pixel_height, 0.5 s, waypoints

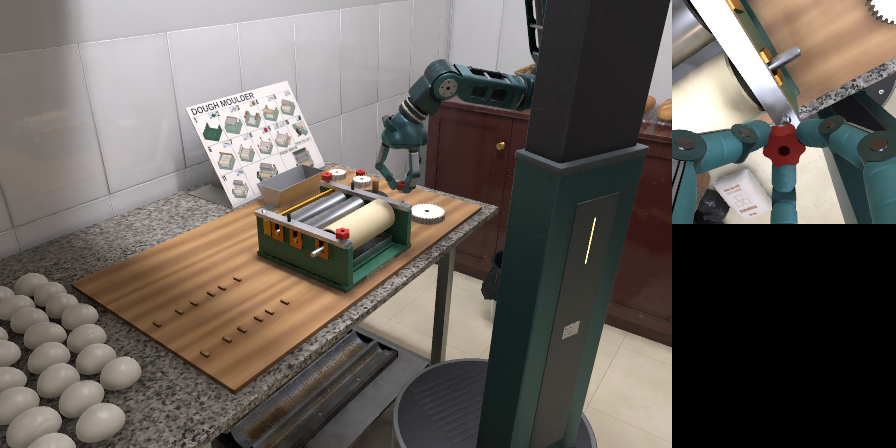R 143 469 1146, 0 100 0, 99 0 -16, 21, tips 0 -19 151, 17 10 152, -16 9 152. Base. Camera 644, -1 44 90, 100 1 0

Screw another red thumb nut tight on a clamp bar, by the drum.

R402185172500500500485t500512494i487489492m513491492 B500500500
